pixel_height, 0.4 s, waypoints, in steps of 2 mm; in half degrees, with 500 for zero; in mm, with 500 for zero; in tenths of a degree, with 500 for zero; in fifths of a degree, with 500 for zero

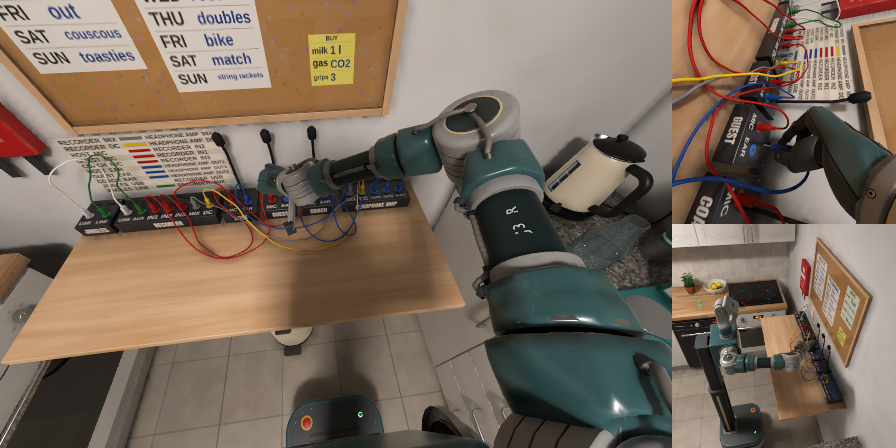R -162 498 526, 7 73 68, -98 -7 18, 0, tips 15 37 125, 16 59 126, 7 44 66, -10 42 59, -22 41 53. Base. Head -7 52. Camera 1526, 0 79 62, 100 0 0

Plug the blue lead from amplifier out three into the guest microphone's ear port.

R280187513504495493500t501507498i501492498m500500500r500500500l500500500 B500500500
